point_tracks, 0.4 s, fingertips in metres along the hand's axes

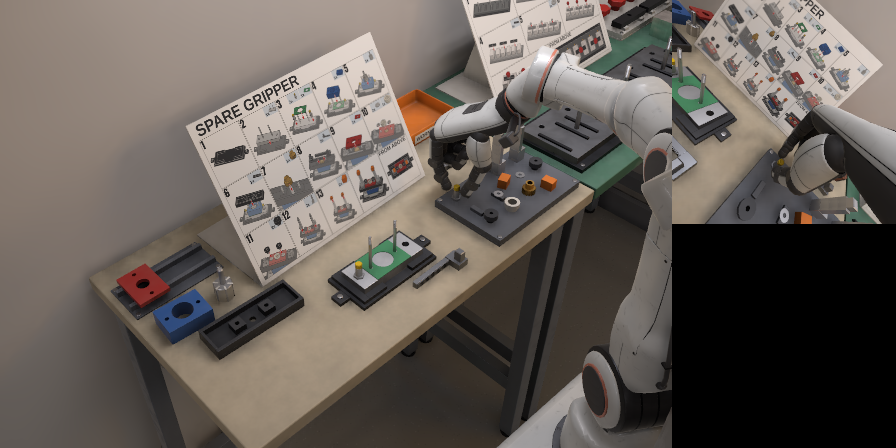R 224 -73 1398, 4 74 67, -83 -35 43, 6, tips 21 47 176, 22 86 178, 9 62 106, -14 57 93, -31 55 84. Base. Camera 942, -4 -74 -67
0: (460.3, 130.6, 1.317)
1: (461.9, 186.0, 1.393)
2: (449.2, 181.4, 1.404)
3 thumb: (0.021, 0.047, 0.176)
4 index: (0.022, 0.086, 0.178)
5 middle: (0.009, 0.062, 0.106)
6 ring: (-0.014, 0.057, 0.093)
7 little: (-0.031, 0.055, 0.084)
base: (0.000, 0.000, 0.000)

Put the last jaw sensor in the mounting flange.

0: (460.1, 132.5, 1.319)
1: (461.4, 187.6, 1.395)
2: (449.2, 183.2, 1.406)
3 thumb: (0.021, 0.049, 0.176)
4 index: (0.022, 0.084, 0.178)
6 ring: (-0.014, 0.057, 0.094)
7 little: (-0.030, 0.055, 0.084)
